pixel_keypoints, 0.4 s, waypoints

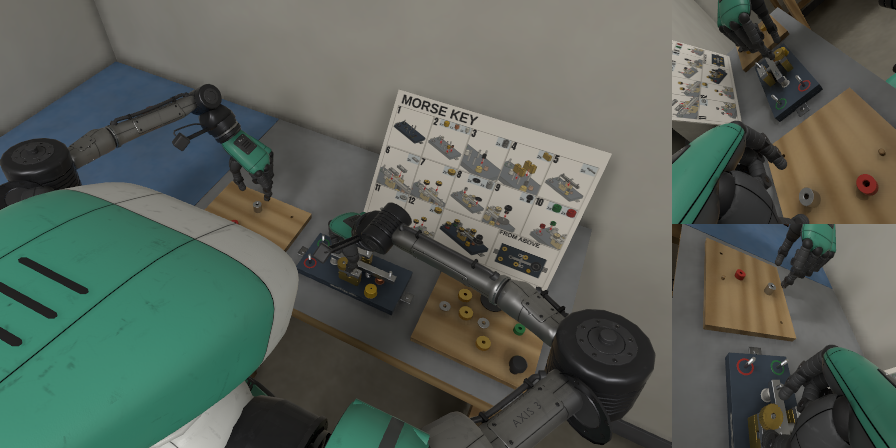R 15 66 941, -1 64 76, -45 -69 57, 20, tips 15 22 124, 15 71 126, 6 43 74, -10 41 65, -22 40 59. L -181 -73 1067, -1 64 76, -88 -37 30, 32, tips 15 -15 124, 15 -79 126, 6 -44 74, -10 -40 66, -21 -39 59. Base. Camera 849, 1 -64 -77

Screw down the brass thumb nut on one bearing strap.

R509489500510562497504535503t500500500i500501500m500500500r500499501l501500500 L411388500407442501429456499t500500500m500500500r500500500l500500500 B500500500
